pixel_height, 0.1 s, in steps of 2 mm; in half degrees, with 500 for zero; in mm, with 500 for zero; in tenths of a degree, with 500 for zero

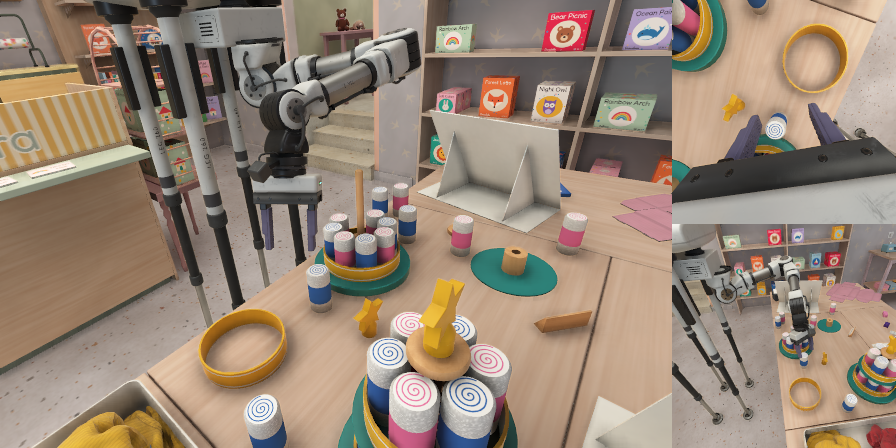R -102 330 533, -5 96 -28, -99 -1 14, 66. Base. Camera 1274, -3 49 87, 100 6 0

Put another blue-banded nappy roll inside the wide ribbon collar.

R283266466490512501500 B500500500
